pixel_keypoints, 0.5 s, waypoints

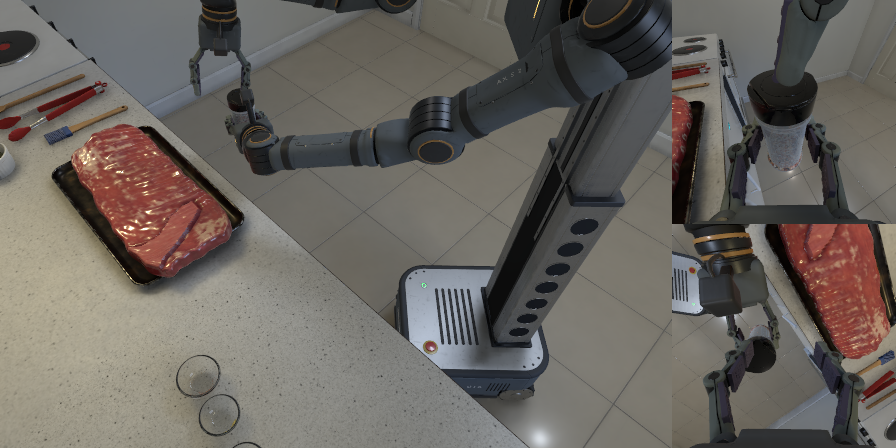R -239 -280 1025, -14 73 67, -98 1 -21, 80. L -209 -239 1123, -33 -47 82, 94 -27 22, 50. Camera 817, 0 -63 -78

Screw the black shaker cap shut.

R386212500411299500362296500 L418369499421338498395347500
